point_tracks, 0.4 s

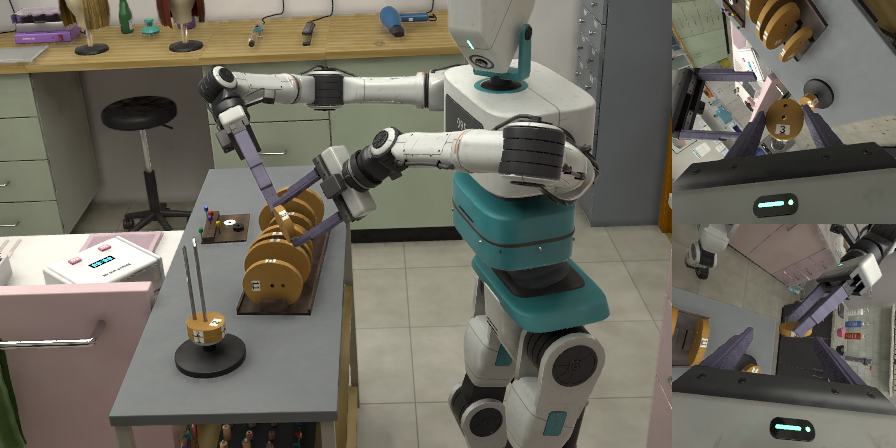R -125 -57 1678, 43 84 -33, -10 -32 -94, 112. L -83 -4 1629, -70 46 55, 46 88 -16, 70. Base. Camera 994, -6 -89 -45
0: (243.9, 141.3, 1.717)
1: (274.5, 204.7, 1.740)
2: (262.7, 180.2, 1.616)
10: (335.4, 188.9, 1.563)
11: (300.7, 242.2, 1.622)
12: (278.8, 199.3, 1.636)
base: (0.000, 0.000, 0.000)

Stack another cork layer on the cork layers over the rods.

0: (250.7, 141.0, 1.755)
1: (283.6, 200.4, 1.790)
2: (259.0, 190.4, 1.665)
10: (330.9, 186.2, 1.561)
11: (295.2, 237.2, 1.620)
12: (275.5, 200.6, 1.632)
